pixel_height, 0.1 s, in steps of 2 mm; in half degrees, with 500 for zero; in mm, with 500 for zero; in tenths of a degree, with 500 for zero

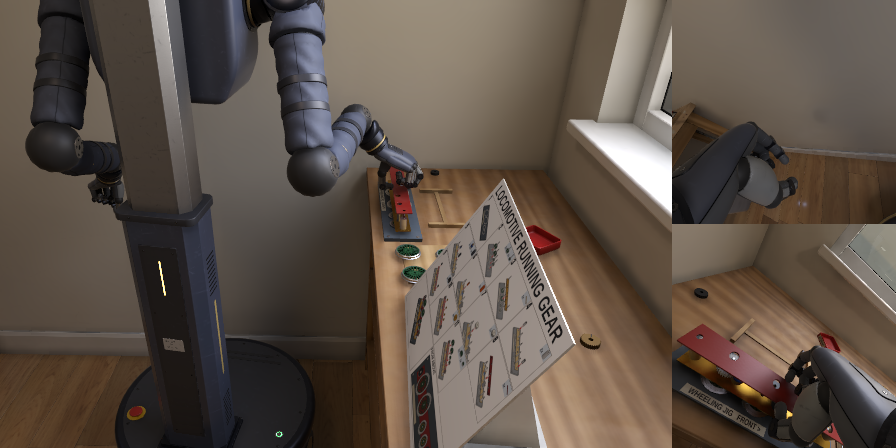R 165 599 1248, 6 100 3, 100 -6 -1, 17, tips 17 24 107, 17 69 108, 6 44 68, -10 41 61, -22 41 55. L -590 712 1340, 0 100 0, 59 0 -81, 10, tips 15 -29 124, 15 -64 126, 6 -44 74, -10 -40 66, -22 -39 59. Base. Camera 1418, 0 49 87, 100 -1 0

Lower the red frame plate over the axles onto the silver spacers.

R399191408500500500485t500502499i501495498m500500500l500500500 L116210353t500500500i500500499m500500499r500500500l500500500 B500500500
